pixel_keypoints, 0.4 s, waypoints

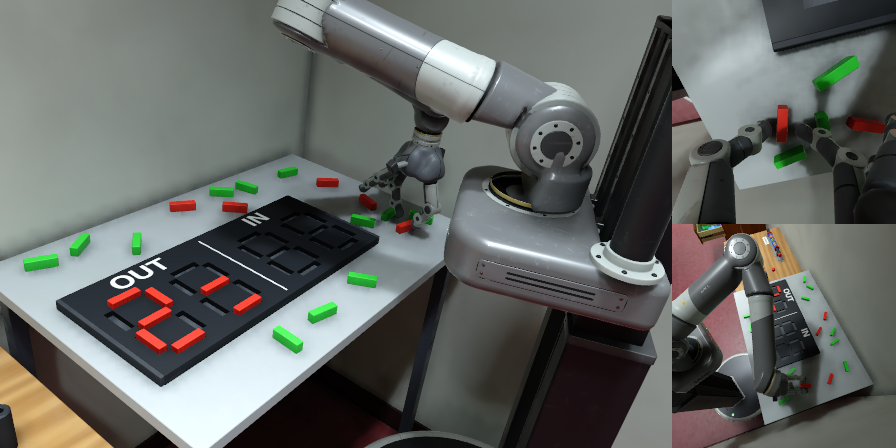R 162 -22 1328, -14 85 51, -61 -48 63, 31, tips 0 -29 176, 30 124 157, 0 26 178, -30 125 157. Camera 1439, 11 -87 -48

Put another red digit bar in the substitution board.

R581420504575497507564485501t500507500i500500500m500494500r500500500
